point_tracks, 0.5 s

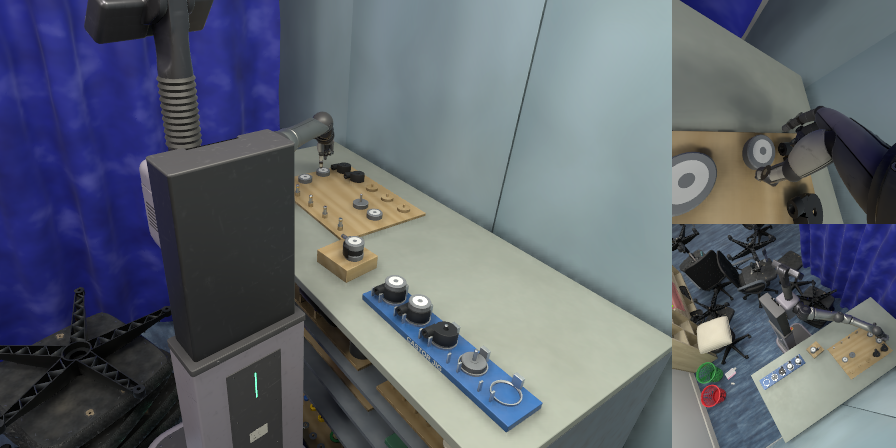R -45 -226 1767, -4 86 51, 19 -49 85, 42, tips 12 2 105, 13 76 105, 5 36 62, -8 34 55. Base. Camera 763, 4 -86 -51
0: (323.4, 127.9, 1.706)
1: (320.6, 163.3, 1.740)
2: (324.2, 156.7, 1.793)
3: (0.012, 0.002, 0.105)
4: (0.013, 0.076, 0.105)
5: (0.005, 0.036, 0.062)
6: (-0.008, 0.034, 0.055)
base: (0.000, 0.000, 0.000)

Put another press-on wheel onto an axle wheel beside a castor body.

0: (323.1, 137.2, 1.723)
1: (320.4, 171.8, 1.760)
2: (323.7, 165.6, 1.807)
3: (0.012, 0.004, 0.105)
4: (0.013, 0.074, 0.105)
5: (0.005, 0.037, 0.063)
